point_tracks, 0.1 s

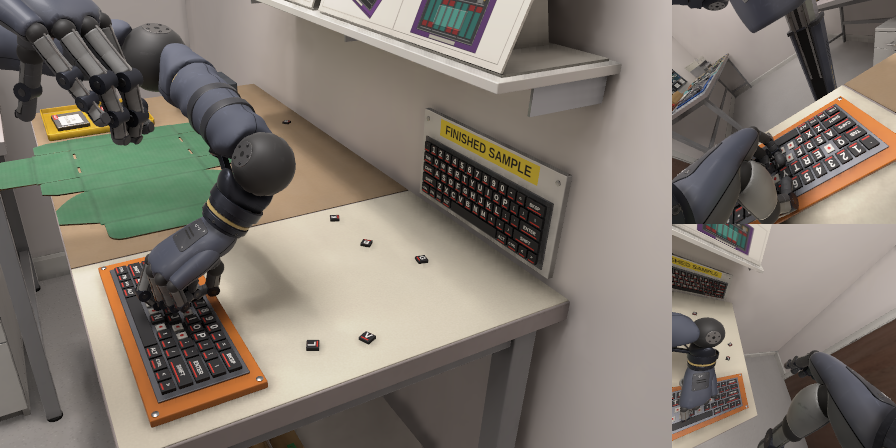R -219 -93 535, 0 88 47, 95 15 -29, 96, tips 15 -12 123, 21 106 124, 4 106 125, -13 107 122, -28 104 102. L -196 105 797, -7 82 57, 88 -22 41, 10, tips 18 -29 107, 18 -62 108, 7 -44 64, -10 -41 57, -22 -41 52. Base. Camera 485, 0 -88 -47
0: (49.1, -36.7, 0.478)
1: (25.2, 107.4, 0.552)
2: (137.5, 121.4, 0.518)
3: (0.015, -0.012, 0.123)
4: (0.021, 0.106, 0.124)
5: (0.004, 0.106, 0.125)
6: (-0.013, 0.107, 0.122)
7: (-0.028, 0.104, 0.102)
10: (174.3, 229.0, 0.728)
11: (193.2, 302.0, 0.803)
12: (170.1, 308.4, 0.790)
13: (0.018, -0.029, 0.107)
14: (0.018, -0.062, 0.108)
15: (0.007, -0.044, 0.064)
16: (-0.010, -0.041, 0.057)
17: (-0.022, -0.041, 0.052)
base: (0.000, 0.000, 0.000)

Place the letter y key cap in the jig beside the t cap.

0: (49.9, -35.9, 0.479)
1: (25.8, 108.1, 0.552)
2: (138.1, 122.1, 0.519)
10: (173.9, 226.3, 0.726)
11: (197.3, 298.8, 0.804)
12: (164.8, 307.7, 0.786)
13: (0.017, -0.020, 0.107)
14: (0.016, -0.072, 0.107)
15: (0.007, -0.043, 0.072)
16: (-0.010, -0.040, 0.063)
17: (-0.021, -0.039, 0.057)
